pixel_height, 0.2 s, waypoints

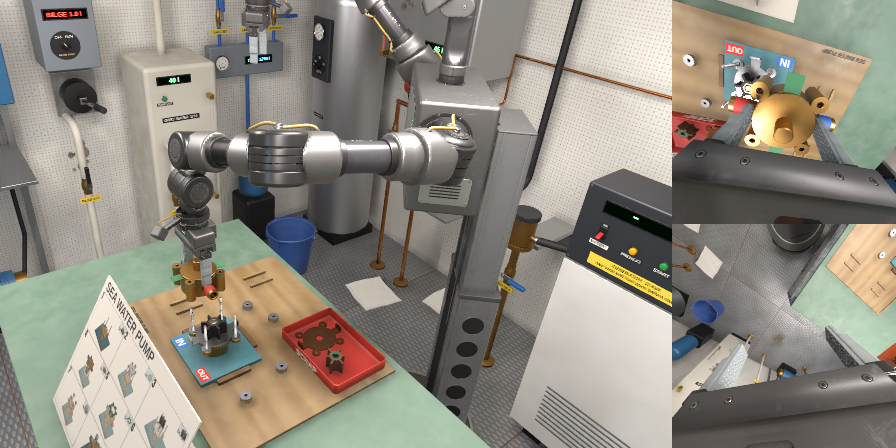R -199 366 1559, 0 100 0, -9 0 -100, 110. L -264 709 967, 0 100 0, -61 0 79, 82. Base. Camera 909, 3 51 86, 100 -7 0

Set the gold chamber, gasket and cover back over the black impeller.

R259053543500500500500 L204275205500501500488 B500500500
